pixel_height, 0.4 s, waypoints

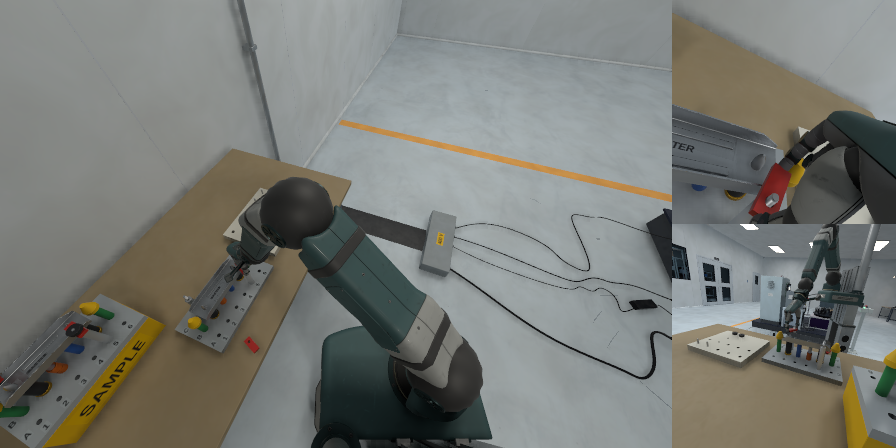R -326 761 379, -13 99 -9, -68 -2 73, 33, tips 15 14 124, 15 78 126, 7 45 63. Base. Head 0 54. Camera 898, 0 81 59, 100 0 0

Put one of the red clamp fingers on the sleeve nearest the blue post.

R240265132500500500485t500511499i500489499m500500500 B500500500
